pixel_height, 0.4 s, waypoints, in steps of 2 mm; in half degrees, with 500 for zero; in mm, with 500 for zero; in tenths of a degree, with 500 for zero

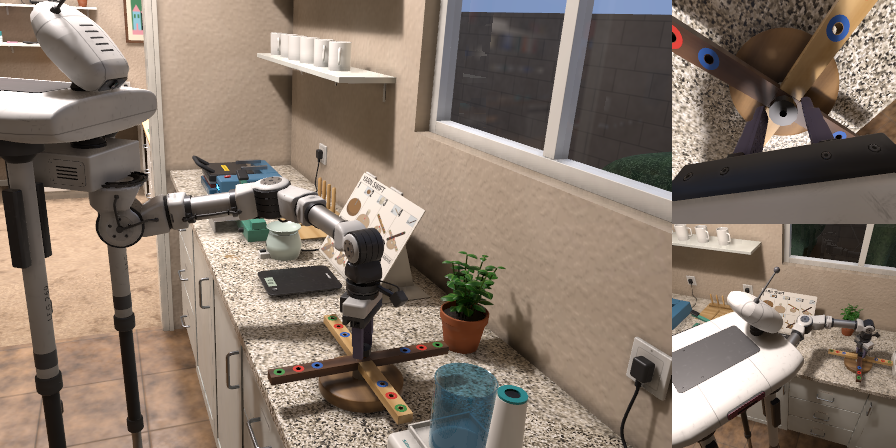R 81 646 1098, 4 100 -2, -39 0 -92, 43. Base. Camera 1626, 1 33 95, 100 -4 0

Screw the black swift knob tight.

R361346490502500505500 B500500500
